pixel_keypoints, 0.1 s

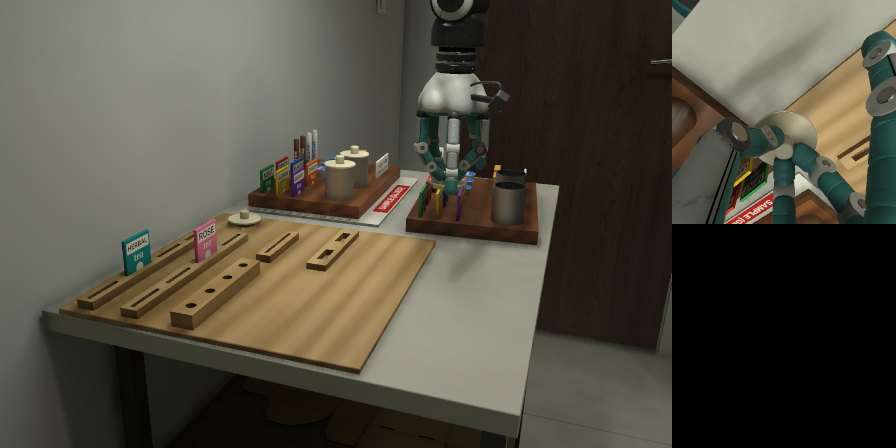R 173 -81 974, -1 95 32, -90 -15 40, 11, tips 0 -13 146, 91 -29 145, 8 11 146, -8 11 146, -89 -29 145. Base. Camera 1174, 1 -95 -33

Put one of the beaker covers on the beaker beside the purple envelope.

R644299536643413538631412533t500509495i500500500m495494496r504494496l500500500 B500500500
